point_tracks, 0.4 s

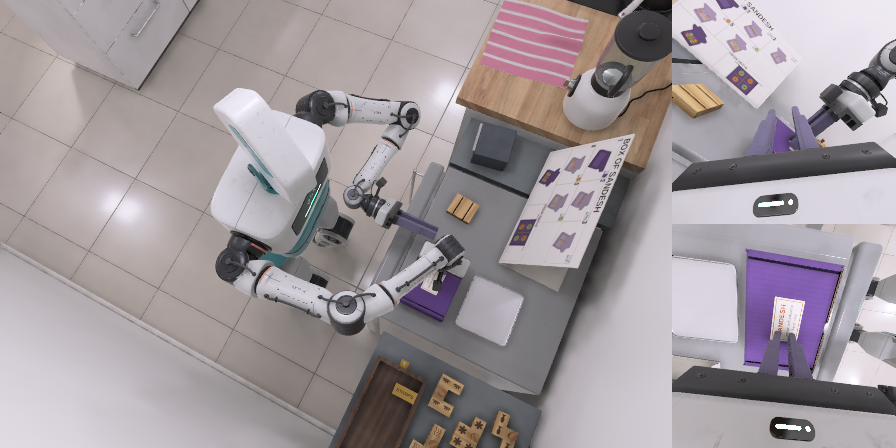R 306 139 1463, 10 29 95, -88 -42 22, 14. L 285 24 1445, 90 41 -18, -32 32 -89, 30. Base. Camera 2388, -9 -29 -95
0: (441.9, 260.9, 1.348)
1: (442.8, 271.9, 1.459)
2: (432.2, 266.9, 1.466)
10: (394.4, 214.8, 1.466)
11: (430.4, 234.1, 1.423)
12: (432.9, 228.4, 1.467)
base: (0.000, 0.000, 0.000)

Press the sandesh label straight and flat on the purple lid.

0: (442.3, 260.7, 1.343)
1: (443.0, 271.6, 1.454)
2: (432.3, 266.6, 1.462)
10: (395.8, 212.5, 1.464)
11: (431.7, 232.2, 1.417)
12: (434.5, 225.7, 1.469)
